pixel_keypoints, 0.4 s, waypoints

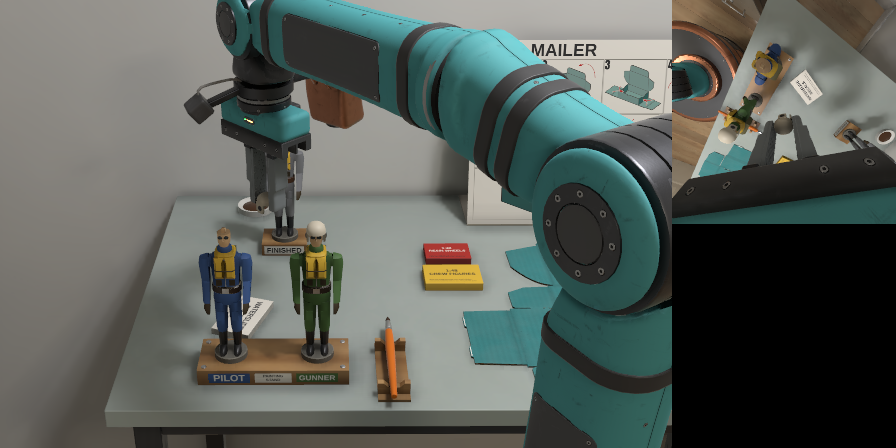R -84 -34 1144, 0 88 47, -71 -33 62, 24. Base. Camera 718, 0 -89 -46

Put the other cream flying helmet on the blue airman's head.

R391310453397464450396443458 B500500500
